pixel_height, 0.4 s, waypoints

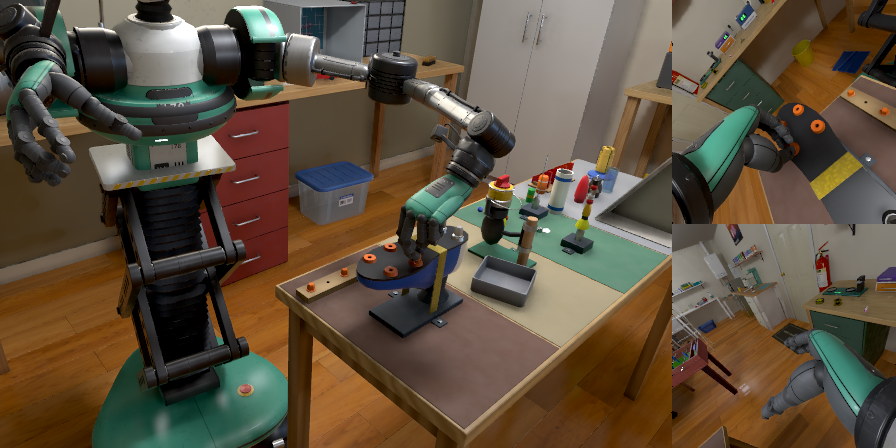R -254 205 557, 81 54 -25, -26 -6 -96, 96, tips 15 -12 123, 21 106 124, 4 106 125, -13 107 122, -28 104 102. L 162 442 763, -1 100 -1, 87 1 50, 3, tips 19 -39 123, 23 -57 124, 6 -57 125, -10 -41 59, -21 -41 54. Base. Camera 614, 2 46 89, 100 -5 0

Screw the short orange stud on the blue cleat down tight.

R099143409500500500500 L416249170501546500497t497496498i500501499m500503498r500499501l500500501 B500500500
